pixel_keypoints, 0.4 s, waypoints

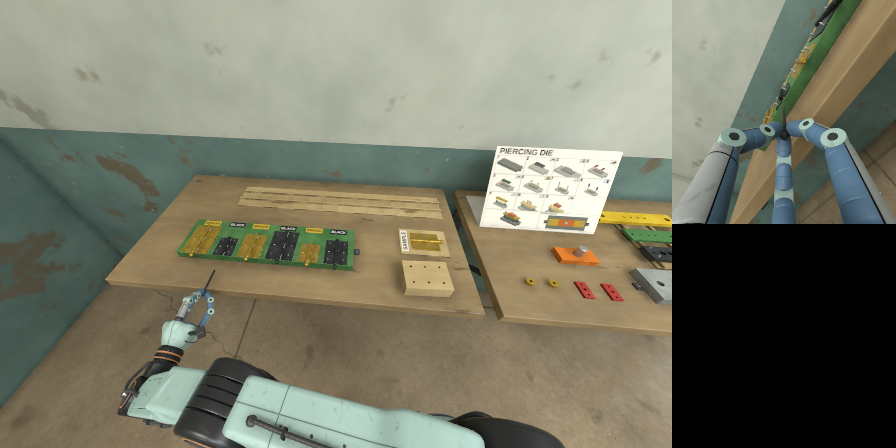R -398 210 712, 11 -72 69, -1 69 72, 6, tips 0 -11 146, 11 6 146, -9 5 146. Base. Head -12 46. Camera 1538, 0 -70 -72

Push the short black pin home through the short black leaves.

R350642537369580529373588537t500519489i474486481m524486481 B500500500 E500500
